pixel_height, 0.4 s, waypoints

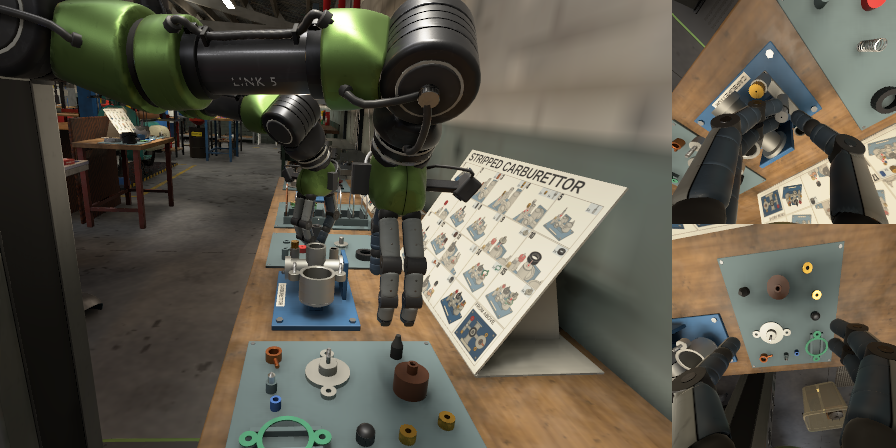R 66 184 399, 0 100 0, 7 0 -100, 99, tips 0 -59 145, 12 57 147, -12 57 147. L -25 243 715, 0 100 -1, 65 1 76, 11, tips 0 17 145, 12 -10 147, -12 -12 147. Base. Camera 331, 2 28 96, 100 -6 0

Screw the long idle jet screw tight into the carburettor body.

R385283147500500500501t500500500i500500499m500500499 L315237088501473500489t500489496i500508496m500510495 B500500500
